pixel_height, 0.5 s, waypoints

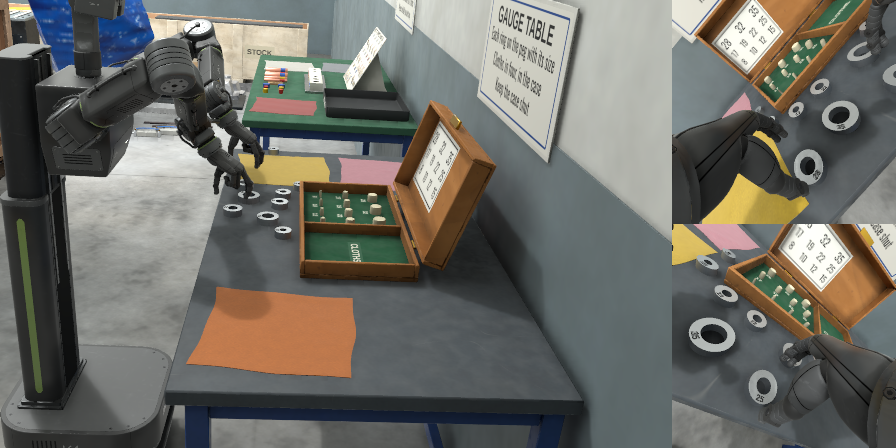R -225 642 1694, 0 100 0, 99 0 -13, 66, tips 13 0 104, 20 78 106, 5 79 105, -8 33 55, -18 33 50. L -219 626 1895, 0 100 0, -99 0 13, 63, tips 13 -2 105, 20 -77 106, 5 -79 105, -8 -34 55, -18 -33 50. Base. Camera 703, 3 39 92, 100 -7 0

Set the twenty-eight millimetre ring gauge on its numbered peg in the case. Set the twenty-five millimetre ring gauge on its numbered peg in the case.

R231208014500500500500t500500500i500500500m500500500r500500500l501500500 L242182014500500500504t500503500i500498499m500500500r500500501l500500501 B500500500
